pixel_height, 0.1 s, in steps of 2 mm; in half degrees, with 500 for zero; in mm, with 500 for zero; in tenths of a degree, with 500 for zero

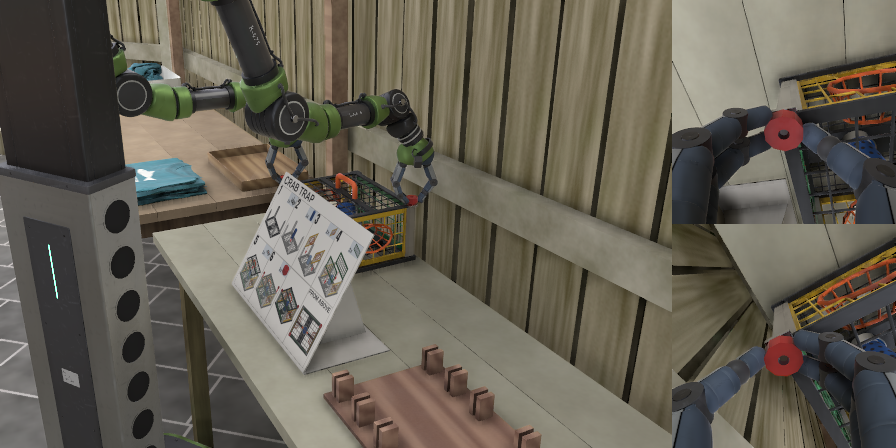R 186 631 1705, -4 100 0, -100 -4 -8, 21, tips 0 -22 145, 12 16 146, -12 17 146. L -137 631 1861, -3 100 0, 99 3 17, 20, tips 0 21 144, 12 -18 147, -12 -16 146. Base. Camera 1582, 0 38 92, 100 0 0

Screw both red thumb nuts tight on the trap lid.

R411195476499572499484t500523490i500484493m500483493 L285176476500519499485t500484494i500515494m500512495 B500500500
